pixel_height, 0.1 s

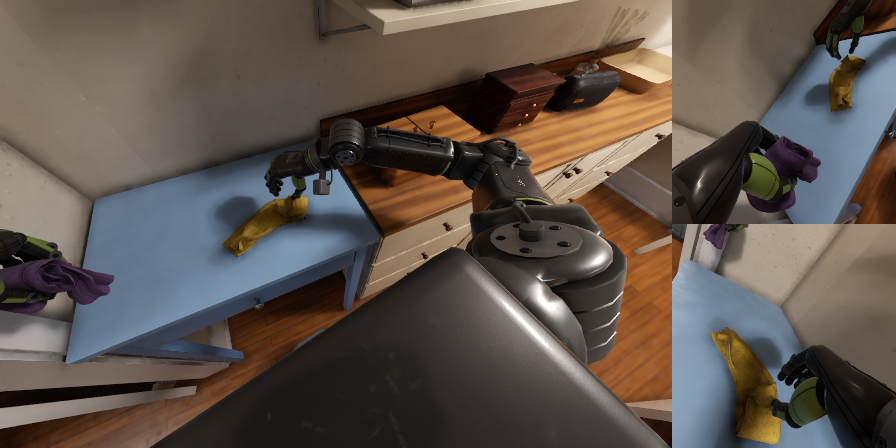R -128 433 374, -24 97 5, -95 -24 21, 28, tips 15 25 124, 21 68 125, 4 69 125, -13 68 122, -27 70 109. L -427 331 113, 0 100 0, -2 0 -100, 15, tips 15 -28 124, 21 -58 126, 4 -59 125, -12 -53 122, -28 -54 109. Base. Camera 641, 0 84 54, 100 0 0

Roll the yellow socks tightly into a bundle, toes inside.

R302196206501500501501t500500500i500500500m500500500r500500500l500500500 L053279310500500500497t500498500i500501500m500501500r500501500l500500500 B500500500
